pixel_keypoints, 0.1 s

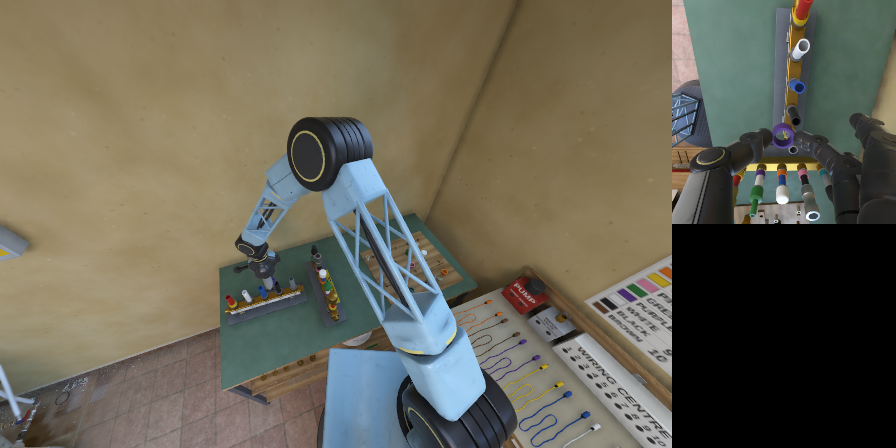R -275 232 939, -1 66 75, -32 -72 62, 26, tips 0 -27 176, 30 94 176, 0 23 178, -30 95 176. Base. Head 3 47. Camera 1103, 0 -68 -73

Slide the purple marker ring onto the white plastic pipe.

R413562499421588504420579494t500507498i500500500m500489497r500500500 B500500500
